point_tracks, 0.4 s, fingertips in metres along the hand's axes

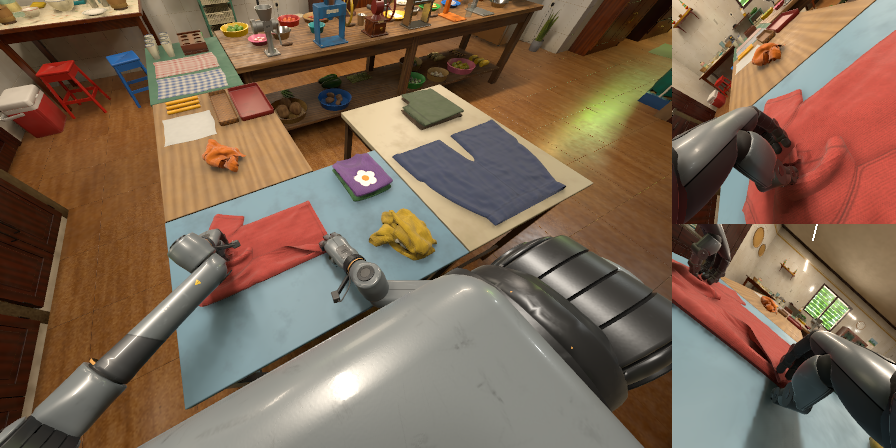R -24 93 734, -23 19 95, -48 -87 6, 22, tips 17 28 123, 25 66 125, 6 66 125, -14 67 121. L -363 91 733, 1 57 82, 45 73 -51, 30, tips 17 -24 124, 26 -70 125, 6 -70 124, -15 -71 121. Base. Camera 688, 0 -55 -83
0: (336.2, 248.3, 0.619)
1: (330.8, 257.1, 0.733)
2: (324.6, 245.8, 0.735)
3 thumb: (0.017, 0.028, 0.123)
4 index: (0.025, 0.066, 0.125)
5 middle: (0.006, 0.066, 0.125)
6 ring: (-0.014, 0.067, 0.121)
10: (206.3, 231.1, 0.634)
11: (225.6, 257.0, 0.720)
12: (222.6, 244.9, 0.745)
13 thumb: (0.017, -0.024, 0.124)
14 index: (0.026, -0.070, 0.125)
15 middle: (0.006, -0.070, 0.124)
16 ring: (-0.015, -0.071, 0.121)
base: (0.000, 0.000, 0.000)

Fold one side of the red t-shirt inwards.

0: (334.2, 245.2, 0.625)
1: (329.2, 254.5, 0.738)
2: (323.1, 243.2, 0.741)
3 thumb: (0.017, 0.028, 0.124)
6 ring: (-0.015, 0.067, 0.121)
10: (207.2, 233.0, 0.637)
11: (226.2, 257.9, 0.725)
12: (223.1, 245.8, 0.749)
14 index: (0.026, -0.069, 0.125)
15 middle: (0.006, -0.071, 0.125)
16 ring: (-0.015, -0.070, 0.121)
